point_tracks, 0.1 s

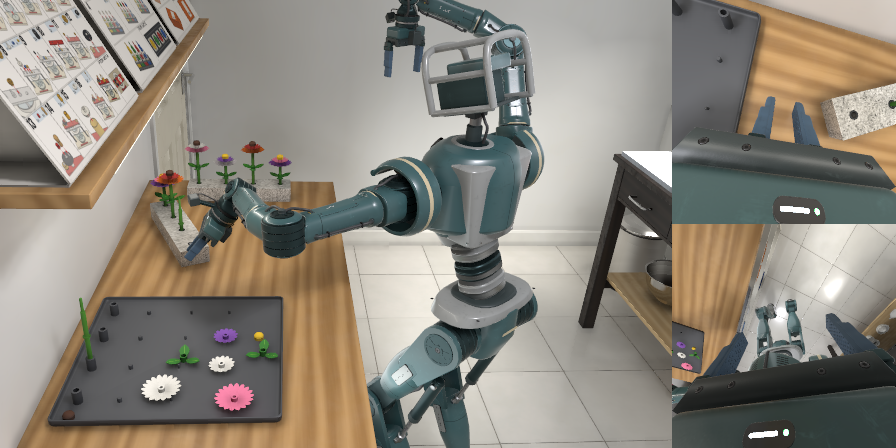R 191 -441 1827, -4 89 44, 75 -27 61, 110. L -365 71 1613, -65 70 31, -6 -45 89, 26. Base. Camera 899, 4 -89 -45
0: (405.5, 25.7, 1.774)
1: (385.8, 71.8, 1.788)
2: (417.0, 66.3, 1.867)
10: (218.4, 217.8, 1.576)
11: (191.7, 246.7, 1.633)
12: (189.1, 255.6, 1.592)
base: (0.000, 0.000, 0.000)

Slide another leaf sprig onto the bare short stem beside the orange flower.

0: (405.5, 25.8, 1.774)
1: (385.8, 71.9, 1.788)
2: (417.0, 66.4, 1.867)
10: (217.9, 226.6, 1.539)
11: (190.6, 258.8, 1.589)
12: (190.6, 268.1, 1.549)
